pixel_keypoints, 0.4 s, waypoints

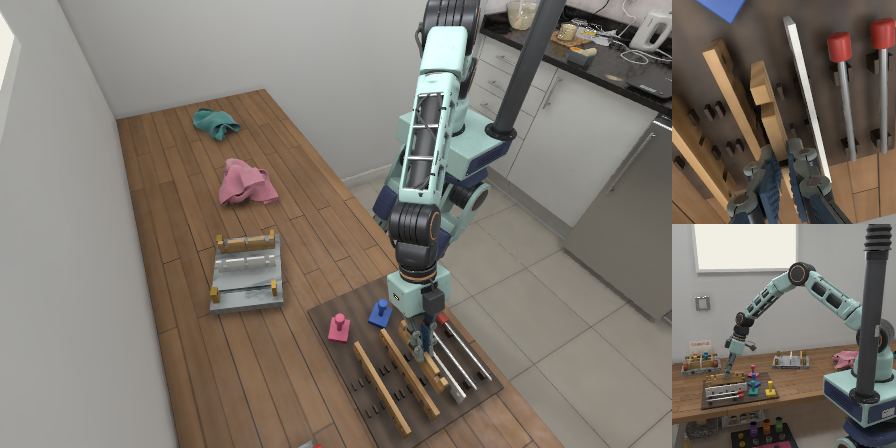R 170 246 695, 15 88 44, 90 -31 31, 9. Camera 765, 2 -69 -72

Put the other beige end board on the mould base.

R557568461551645477561643467
